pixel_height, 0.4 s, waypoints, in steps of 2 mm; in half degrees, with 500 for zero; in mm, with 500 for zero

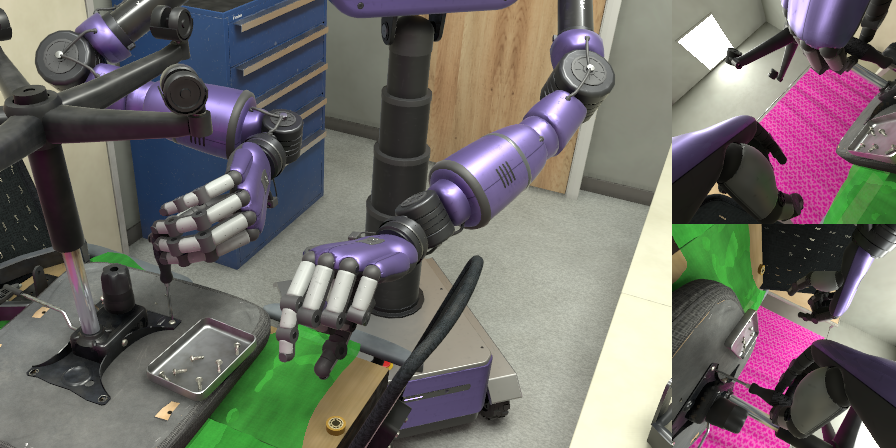R -274 694 1071, -86 21 -47, 47 -4 -88, 26, tips 26 56 217, 37 107 219, 7 109 219, -21 102 213, -48 106 191. L -25 759 866, -33 66 -68, 53 72 44, 45, tips 27 -33 218, 27 -132 220, 11 -76 130, -17 -71 116, -37 -68 104. Camera 1605, 1 52 86, 100 -2 0

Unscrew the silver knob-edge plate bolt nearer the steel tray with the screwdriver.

R167245453500500499486t502528491i499484495m501490496l499500500 L307354423t500500500i500501500m500500500r500499500l500499499
